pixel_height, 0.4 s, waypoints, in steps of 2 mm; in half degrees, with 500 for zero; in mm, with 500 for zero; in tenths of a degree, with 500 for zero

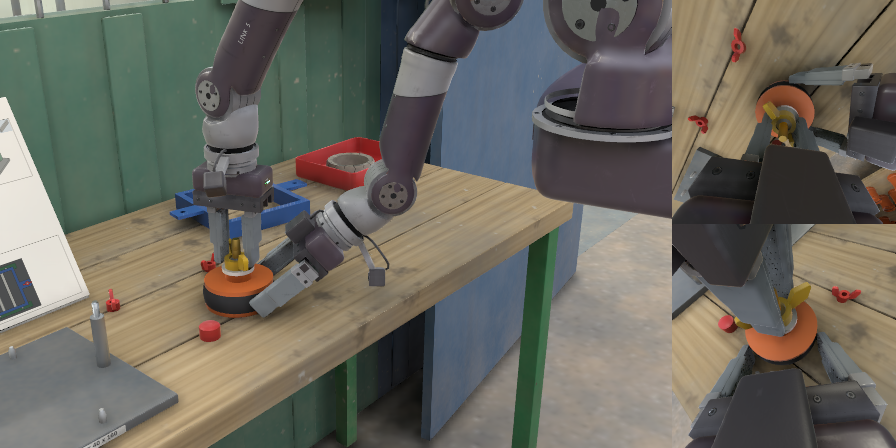R -107 491 968, -78 63 -5, -7 0 100, 91. L -140 438 967, -2 100 1, 96 2 -29, 33. Base. Camera 1312, -1 38 92, 100 1 0

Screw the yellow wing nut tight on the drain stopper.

R262288409499498499488 L237256434499533501467 B500500500
